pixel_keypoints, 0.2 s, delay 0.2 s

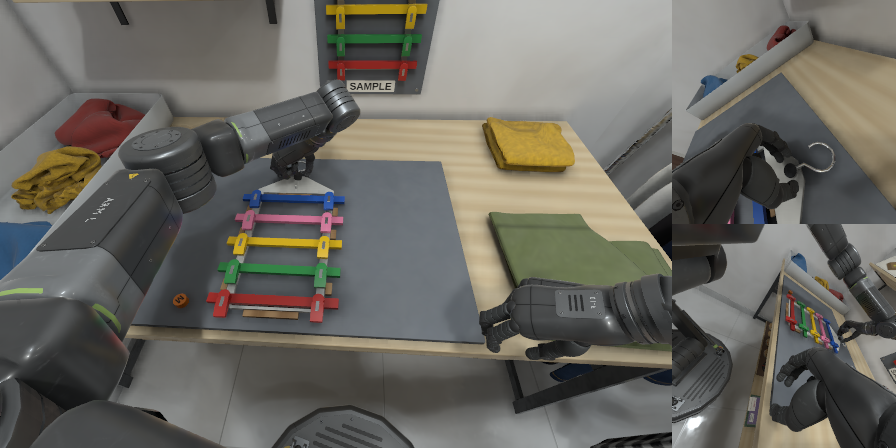R 243 166 407, 2 63 78, -93 -27 25, 32, tips 15 23 125, 24 70 126, 6 71 126, -10 40 66, -21 39 60. L -96 -126 731, 4 54 84, 100 2 -6, 33, tips 15 -23 125, 24 -71 126, 6 -71 126, -10 -39 64, -22 -39 57. Base. Head 18 47. Camera 531, -3 -63 -78

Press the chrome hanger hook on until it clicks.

R727627500699692498654669501t500500500i500499500m500501500r500500500l500500500 L443351499463415490440415490t499501500i500500500m500500500r500499502l501500502 B500500500 E499500
